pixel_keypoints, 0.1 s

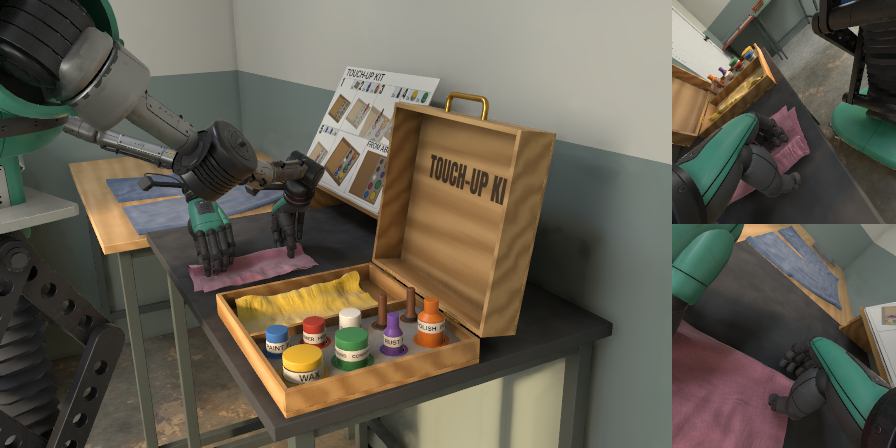R -108 53 1431, 4 95 30, -39 -26 88, 43, tips 15 18 124, 21 75 125, 4 76 125, -13 76 122, -28 78 110. L -267 85 1351, 5 96 29, -42 -25 87, 50, tips 15 -14 124, 21 -79 126, 4 -79 125, -13 -80 121, -27 -82 109. Base. Camera 509, -3 -95 -31

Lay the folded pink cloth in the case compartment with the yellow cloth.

R447458499453541504447532493t500512500i500490500m500489500r500488500l500490500 L364477500367555494374566506t500488500i500511500m500511500r500511500l500512500 B500500500
